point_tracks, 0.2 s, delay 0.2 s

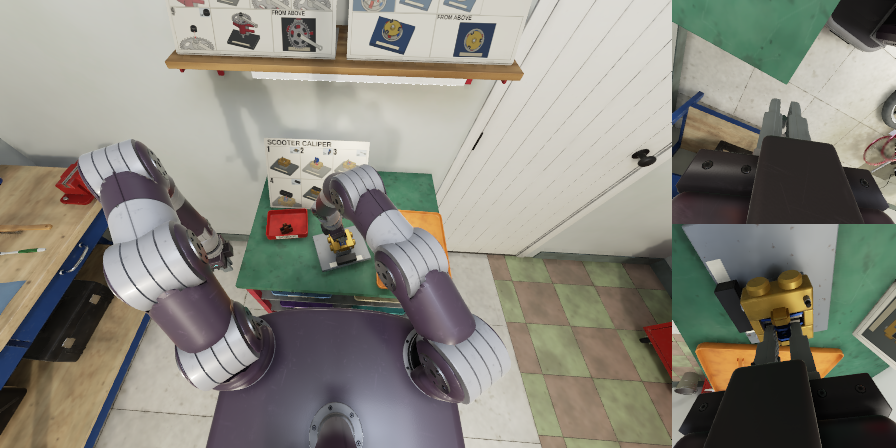R 21 45 938, 25 42 87, -28 -83 49, 17. L -358 138 827, 0 54 84, 27 81 -52, 10. Base. Camera 920, 0 -54 -84
0: (332.3, 221.1, 0.834)
1: (342.2, 239.2, 0.929)
2: (339.2, 230.8, 0.947)
10: (211.5, 248.3, 0.726)
11: (226.7, 269.1, 0.819)
12: (226.2, 260.9, 0.834)
base: (0.000, 0.000, 0.000)

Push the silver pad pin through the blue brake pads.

0: (332.3, 221.0, 0.834)
1: (342.9, 240.9, 0.925)
2: (338.7, 229.0, 0.951)
10: (211.6, 248.2, 0.726)
11: (226.7, 268.8, 0.819)
12: (226.3, 261.1, 0.834)
